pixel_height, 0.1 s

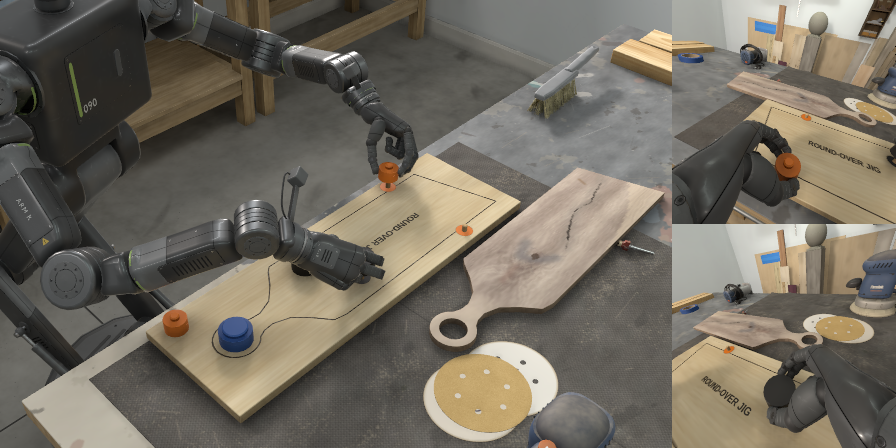R 45 910 996, 37 71 60, 85 0 -52, 45, tips 15 14 125, 23 74 125, 6 74 125, -10 43 56, -22 42 51. L 109 912 1267, -8 70 -71, -99 0 11, 34, tips 15 -20 124, 24 -69 125, 7 -69 126, -10 -42 57, -21 -41 53. Base. Camera 977, 0 64 77, 100 0 0

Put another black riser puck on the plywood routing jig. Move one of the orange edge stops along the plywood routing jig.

R361259067500500500485t500510499i499494499m500495499r500499500l500500500 L389168065500500500485t500493499i500504499m500504499r500500500l501501501
